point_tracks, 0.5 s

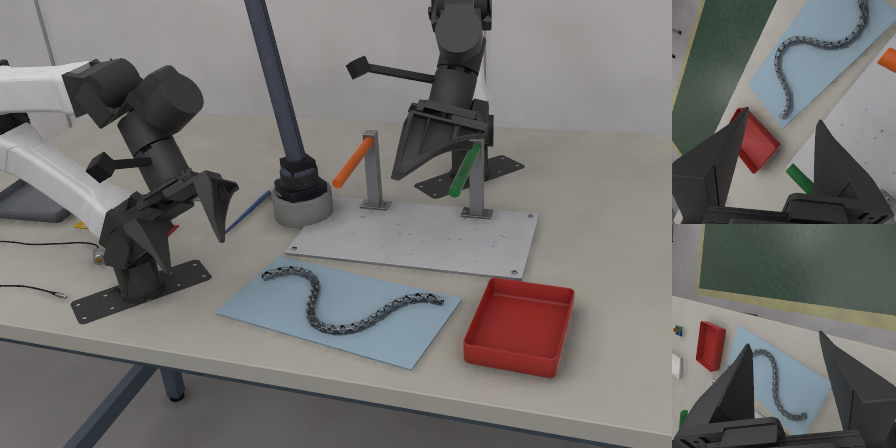R -173 31 926, 47 87 -14, -86 49 18, 75. L 85 -74 1034, -24 97 -5, -1 5 100, 75. Camera 1464, -9 -87 -48
0: (146.3, 161.9, 0.943)
1: (223.2, 229.4, 0.918)
2: (157.7, 267.7, 0.935)
10: (420.0, 80.6, 1.040)
11: (395.8, 171.4, 1.081)
12: (402.1, 162.9, 0.986)

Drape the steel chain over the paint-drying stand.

0: (146.2, 161.9, 0.943)
1: (223.1, 229.4, 0.918)
2: (157.6, 267.7, 0.935)
10: (395.2, 97.4, 1.007)
11: (396.7, 195.7, 1.033)
12: (383.6, 179.1, 0.942)
